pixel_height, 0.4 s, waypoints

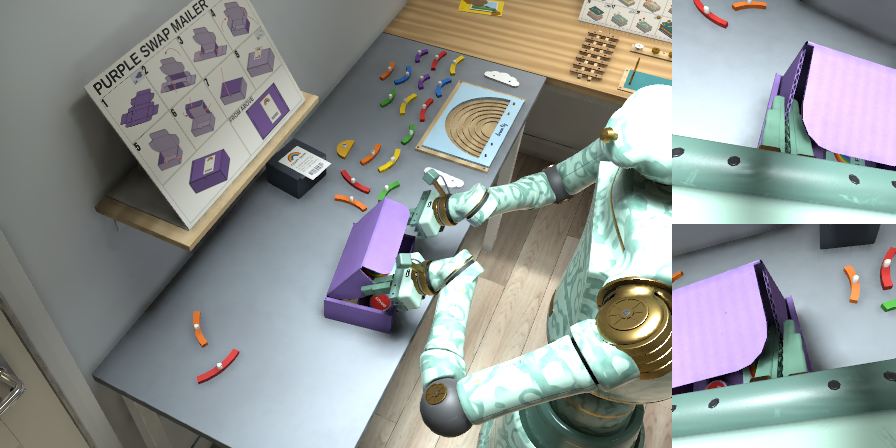R 120 1144 1045, -80 52 28, 35 4 93, 2. L 59 1142 852, -82 53 23, 25 -3 97, 2. Base. Camera 1272, -1 74 67, 100 1 0

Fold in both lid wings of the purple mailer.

R396230096512500533498 L374298096510501535498 B500500500
